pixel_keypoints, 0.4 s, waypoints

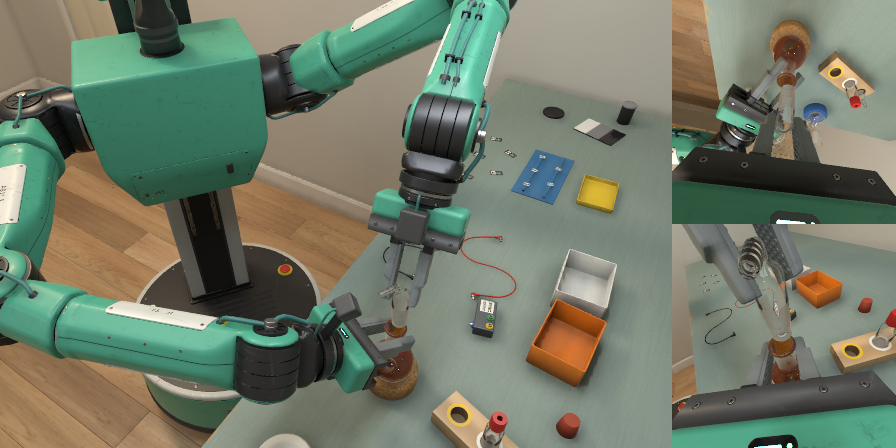R 84 153 723, 78 -2 63, 52 58 -63, 28. L 83 86 656, -19 95 26, 91 27 -31, 22. Camera 713, -1 -73 -68

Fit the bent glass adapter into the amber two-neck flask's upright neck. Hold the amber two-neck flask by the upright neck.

R492685499550647498569680502 L585468505577610507549597504
